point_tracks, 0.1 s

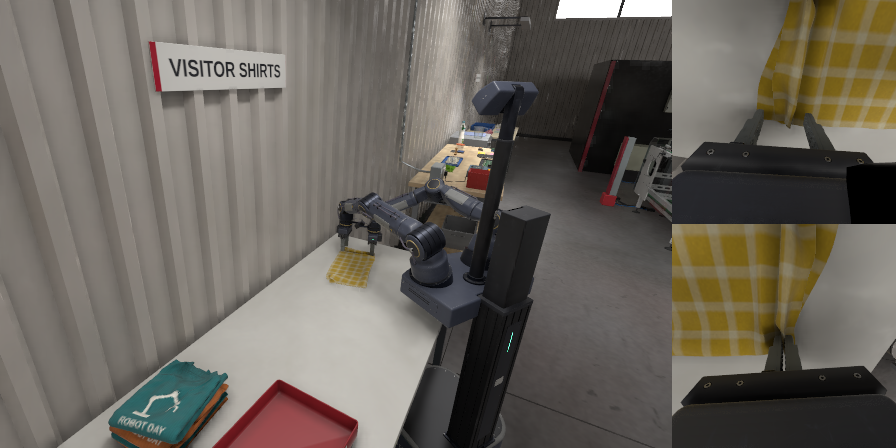R 188 153 1892, -4 92 38, 18 -37 91, 3. L 45 120 1937, -5 93 37, -30 34 -89, 58. Base. Camera 889, 4 -92 -39
0: (372.7, 231.2, 1.846)
1: (370.7, 253.2, 1.881)
2: (371.1, 251.2, 1.903)
10: (344.7, 224.6, 1.892)
11: (341.4, 248.3, 1.903)
12: (345.5, 242.5, 1.972)
base: (0.000, 0.000, 0.000)

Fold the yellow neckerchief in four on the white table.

0: (372.7, 231.3, 1.846)
1: (370.6, 253.3, 1.881)
2: (371.0, 251.1, 1.904)
10: (344.8, 225.2, 1.894)
11: (341.7, 248.8, 1.905)
12: (345.7, 242.9, 1.974)
